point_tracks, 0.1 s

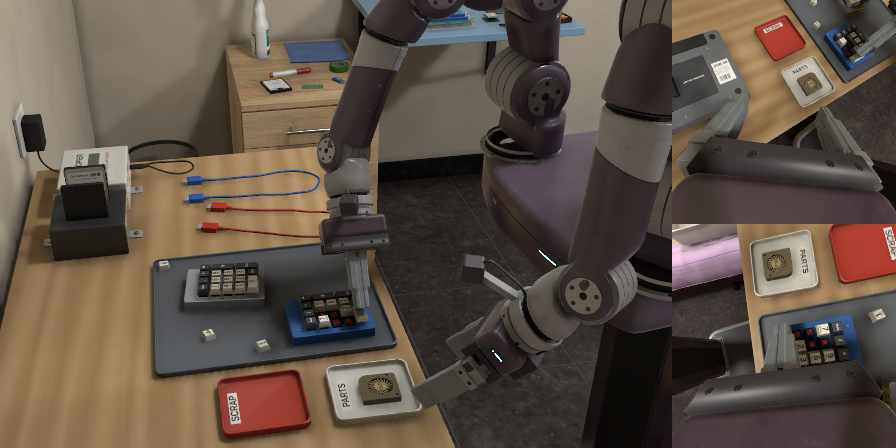R 36 112 1255, 11 99 -11, -98 9 -16, 0. L 127 169 1001, -61 48 63, 48 -42 77, 94. Base. Camera 791, 0 -86 -51
0: (350.5, 218.7, 1.268)
1: (366.5, 298.7, 1.257)
2: (353.1, 300.2, 1.254)
10: (519.4, 326.4, 0.925)
11: (460.8, 342.1, 1.045)
12: (423.8, 395.7, 0.956)
base: (0.000, 0.000, 0.000)

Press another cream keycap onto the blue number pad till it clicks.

0: (350.6, 218.8, 1.269)
1: (366.5, 298.8, 1.257)
2: (353.2, 300.2, 1.254)
10: (519.3, 326.4, 0.925)
11: (460.8, 342.1, 1.045)
12: (423.7, 395.7, 0.957)
